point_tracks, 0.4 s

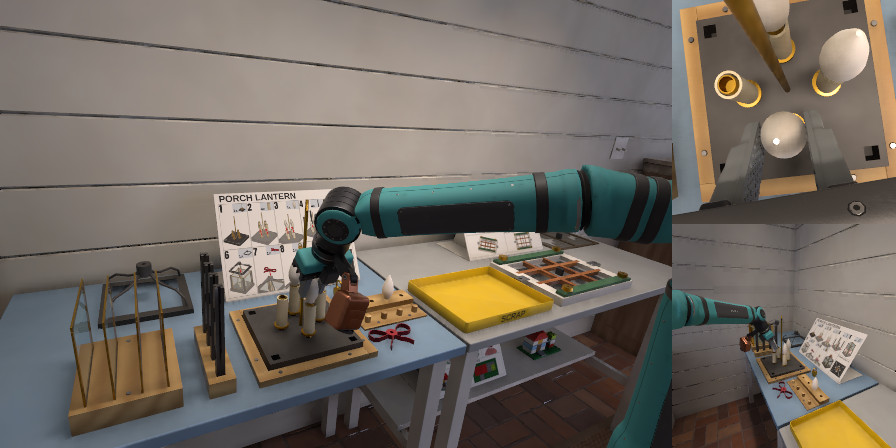R -53 142 848, -29 71 65, 86 -11 50, 31. Base. Camera 555, 7 -95 -31
0: (325.5, 252.2, 0.770)
1: (300.0, 290.7, 0.835)
2: (320.7, 286.1, 0.861)
base: (0.000, 0.000, 0.000)

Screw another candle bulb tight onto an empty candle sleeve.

0: (299.8, 251.8, 0.766)
1: (299.7, 286.6, 0.855)
2: (318.8, 291.4, 0.840)
